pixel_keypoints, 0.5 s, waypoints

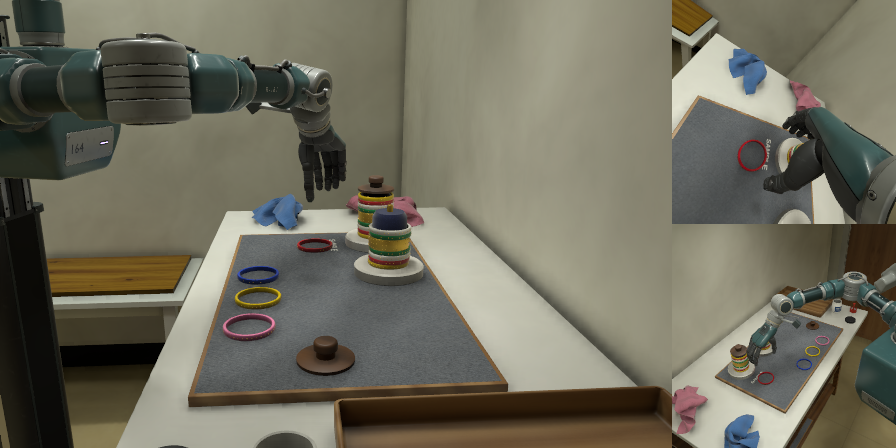R -37 -67 1083, 3 96 27, 21 -27 94, 83, tips 15 -3 124, 21 96 125, 4 96 125, -12 96 122, -27 95 107. Camera 361, 0 -96 -27

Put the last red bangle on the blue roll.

R476437535472538532484514534t499500500i500499500m500500500r500500500l499502500
